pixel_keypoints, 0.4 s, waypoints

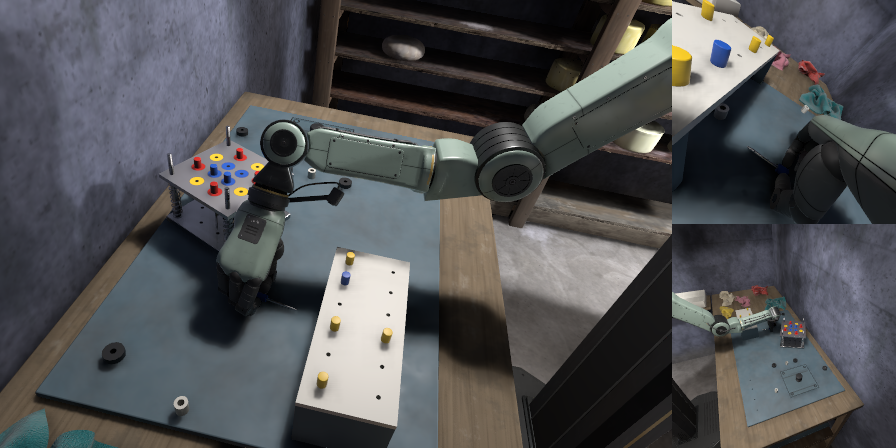R -132 126 751, -12 75 66, -36 59 -73, 3, tips 22 39 129, 24 71 131, 8 52 90, -13 49 80. Base. Camera 1493, 12 -75 -66

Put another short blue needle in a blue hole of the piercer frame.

R421535500423605498419616502t500501499i501495499m500500499r500500499 B500500500
